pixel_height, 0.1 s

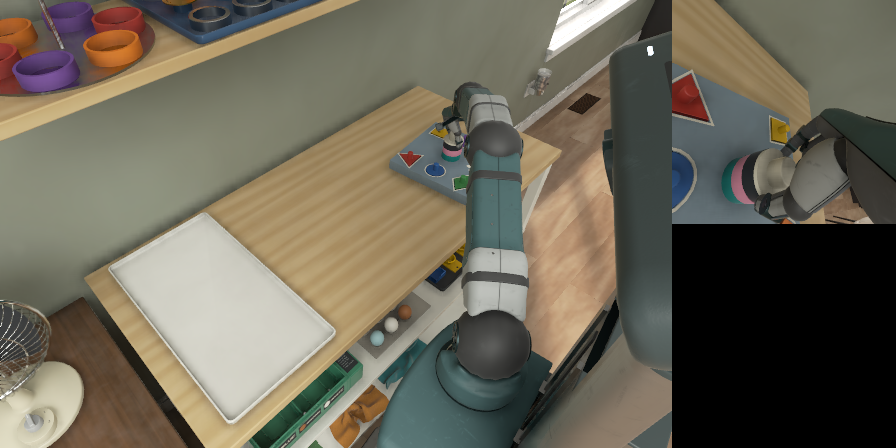R 342 793 1121, 26 96 5, -19 0 98, 33, tips 15 12 124, 16 78 125, 6 44 70. Base. Camera 898, -1 72 69, 100 2 0

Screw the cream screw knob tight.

R453136105498513510485t500517498i501482497m500500497 B500500500
